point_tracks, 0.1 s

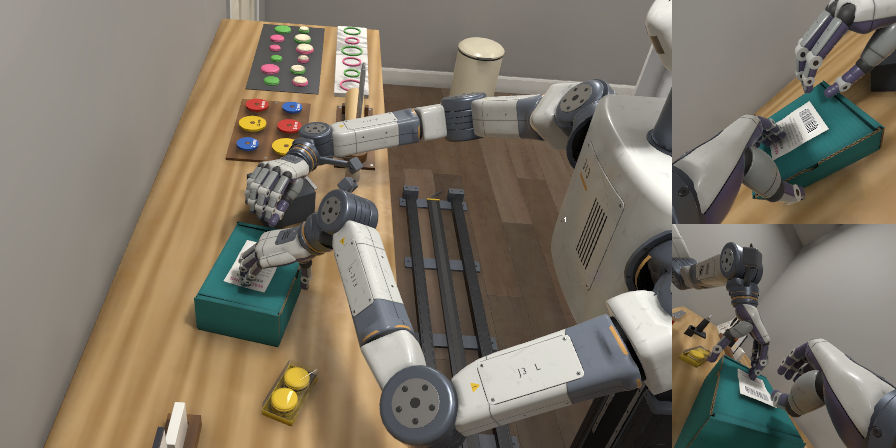R -121 -14 1225, -38 91 -19, -21 -29 -94, 24, tips 15 27 124, 21 66 125, 4 66 125, -13 66 121, -27 69 110. L -101 93 1163, -11 71 69, 97 23 -9, 79, tips 15 0 124, 21 -94 125, 4 -94 125, -13 -94 122, -28 -95 107. Camera 893, 7 -78 -62
0: (294.5, 157.9, 1.248)
1: (272.9, 219.0, 1.246)
2: (265.6, 211.8, 1.204)
3: (0.015, 0.027, 0.124)
4: (0.021, 0.066, 0.125)
5: (0.004, 0.066, 0.125)
6: (-0.013, 0.066, 0.121)
7: (-0.027, 0.069, 0.110)
10: (281.2, 227.2, 1.080)
11: (304.9, 282.5, 1.159)
12: (250.7, 269.0, 1.168)
13: (0.015, 0.000, 0.124)
14: (0.021, -0.094, 0.125)
15: (0.004, -0.094, 0.125)
16: (-0.013, -0.094, 0.122)
17: (-0.028, -0.095, 0.107)

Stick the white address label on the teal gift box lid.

0: (293.6, 158.2, 1.249)
1: (272.1, 219.3, 1.247)
2: (264.7, 212.2, 1.205)
4: (0.021, 0.066, 0.126)
6: (-0.012, 0.066, 0.121)
7: (-0.028, 0.068, 0.110)
10: (279.2, 230.4, 1.085)
11: (304.8, 285.2, 1.162)
12: (250.6, 272.5, 1.173)
15: (0.005, -0.095, 0.126)
16: (-0.013, -0.095, 0.122)
17: (-0.027, -0.095, 0.107)
